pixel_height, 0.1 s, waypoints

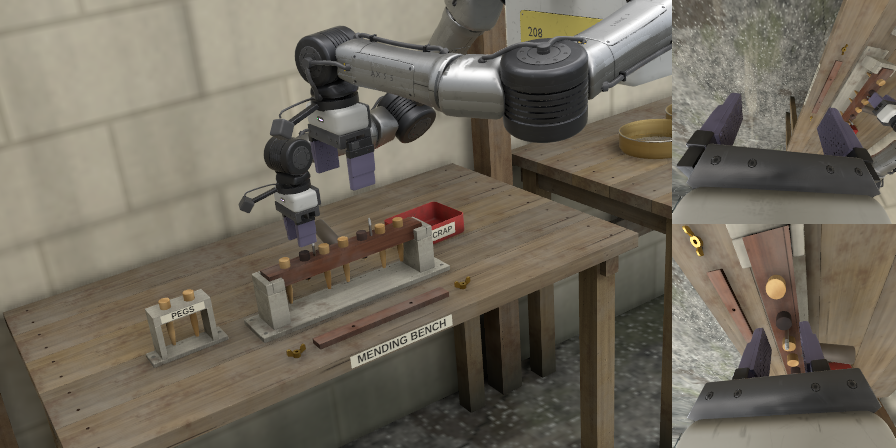R -158 687 1561, 0 100 0, -50 0 87, 37. L -42 425 1187, 0 100 0, -50 0 87, 94. Base. Camera 862, -5 39 92, 99 13 0

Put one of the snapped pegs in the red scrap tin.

R302244155500500500500 L343169438
